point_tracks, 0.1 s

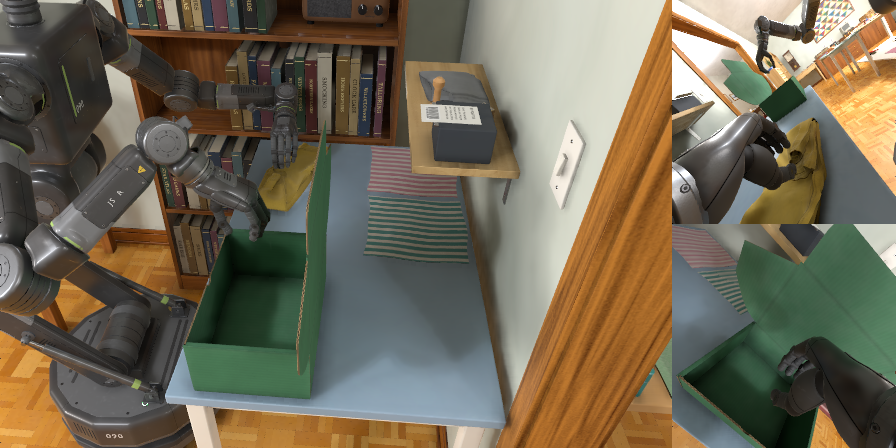R -175 6 986, -2 78 62, 99 -6 10, 30, tips 15 24 124, 21 69 125, 4 70 125, -12 70 122, -28 72 109. L -162 -170 1521, 0 99 10, -2 -10 99, 24, tips 15 -27 124, 21 -66 125, 4 -66 125, -13 -67 121, -28 -69 109. Base. Camera 1623, 1 -78 -62
0: (233.0, 171.3, 0.912)
1: (225.9, 227.2, 0.984)
2: (253.3, 225.6, 0.989)
3: (0.015, 0.024, 0.124)
4: (0.021, 0.069, 0.125)
5: (0.004, 0.070, 0.125)
6: (-0.012, 0.070, 0.122)
7: (-0.028, 0.072, 0.109)
10: (277.3, 119.8, 1.509)
11: (278.3, 162.9, 1.543)
12: (276.9, 162.7, 1.499)
13: (0.015, -0.027, 0.124)
14: (0.021, -0.066, 0.125)
15: (0.004, -0.066, 0.125)
16: (-0.013, -0.067, 0.121)
17: (-0.028, -0.069, 0.109)
base: (0.000, 0.000, 0.000)

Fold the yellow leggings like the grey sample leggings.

0: (233.0, 171.2, 0.912)
1: (225.8, 227.1, 0.984)
2: (253.3, 225.6, 0.989)
7: (-0.027, 0.072, 0.109)
10: (277.7, 116.7, 1.504)
11: (279.0, 159.5, 1.544)
12: (277.7, 160.1, 1.501)
16: (-0.012, -0.066, 0.121)
